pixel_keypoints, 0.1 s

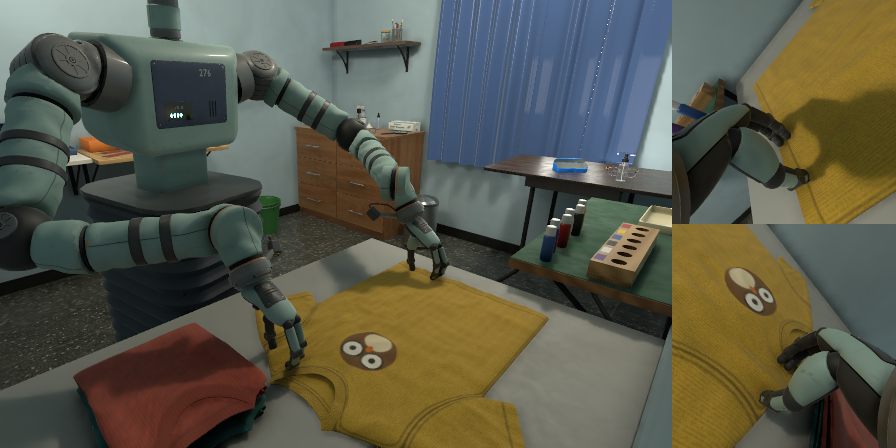R -81 195 589, 0 94 34, 70 24 -67, 39, tips 13 14 104, 18 65 105, 3 65 105. L 192 102 844, 0 94 34, -71 -24 67, 42, tips 12 -11 105, 18 -66 106, 3 -65 105. Base. Camera 398, 0 -94 -34

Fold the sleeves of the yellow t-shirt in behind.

R443586500436678496457702505t500504500i500495500m500495500 L590493502575563499596576506t501496500i500505500m500505500
